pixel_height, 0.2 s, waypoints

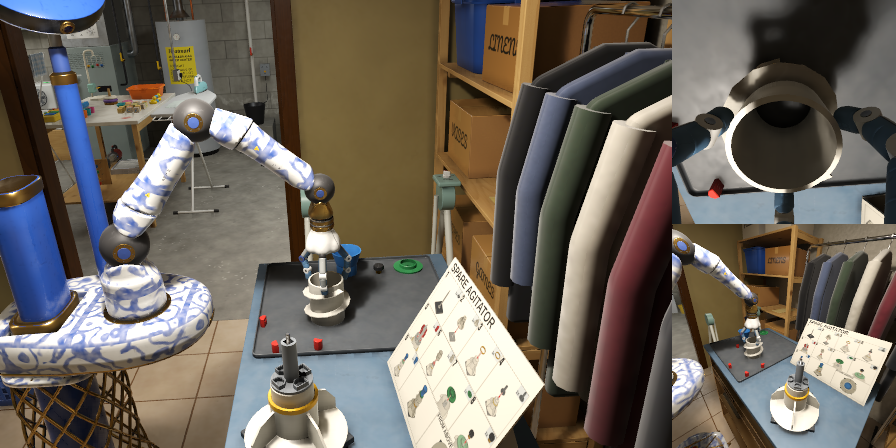R -54 685 1234, 1 100 1, 84 -1 -54, 87, tips 0 -53 146, 46 26 147, -43 25 147. Base. Camera 803, -2 39 92, 100 4 0

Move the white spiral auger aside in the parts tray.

R325279119500500500509t500494500i505502500m493503500 B500500500
